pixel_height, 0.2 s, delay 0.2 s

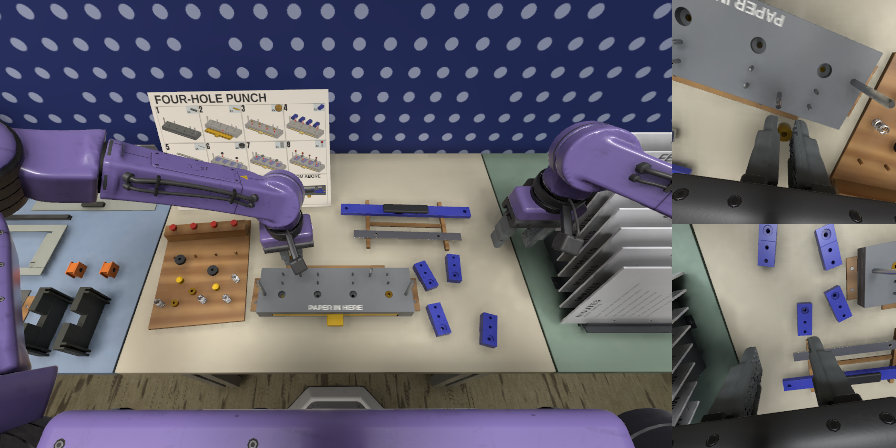R 323 499 291, 0 100 0, -100 0 -1, 46. L -93 611 310, 0 100 1, -99 0 -16, 15. Base. Head 0 57. Camera 717, 0 84 54, 100 0 0

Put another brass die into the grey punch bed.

R512237218500500500500 L339278088499514499485 B500500500
